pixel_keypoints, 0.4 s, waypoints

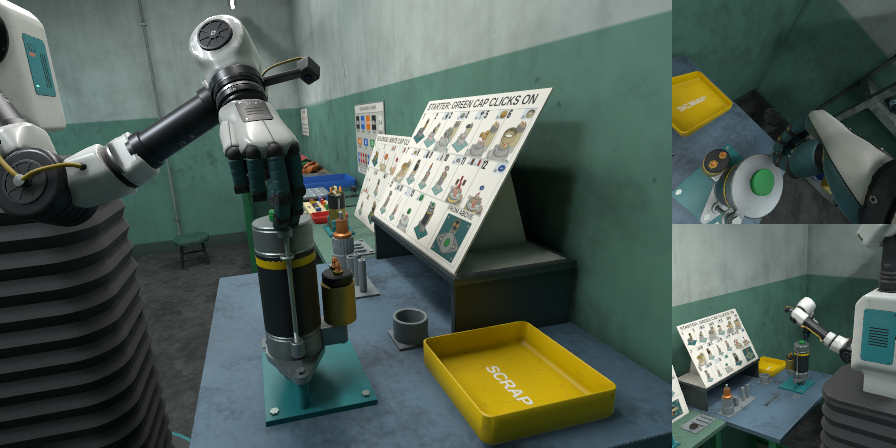R -61 -9 481, 10 96 25, 42 18 -89, 1, tips 17 37 125, 24 53 125, 6 53 125, -10 40 60, -21 40 54. Base. Camera 361, -7 -96 -25

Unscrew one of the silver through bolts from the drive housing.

R432333499439491483452491512t498513496i499497499m500495498r500502496l500501498 B500500500
